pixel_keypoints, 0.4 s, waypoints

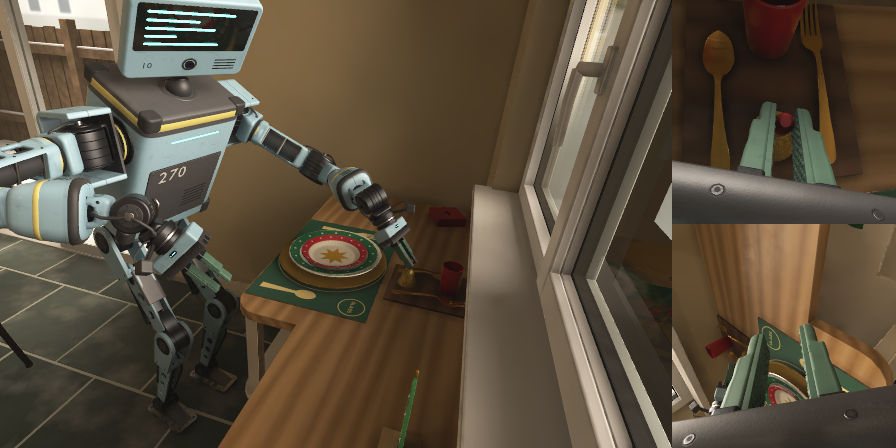R -237 116 828, 67 65 34, -74 61 28, 26. L 210 106 1148, 53 85 1, -54 34 -76, 15. Base. Camera 670, 5 -90 -44

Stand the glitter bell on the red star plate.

R336527500391574500376593500 L550498497571553502574550493 B500500500
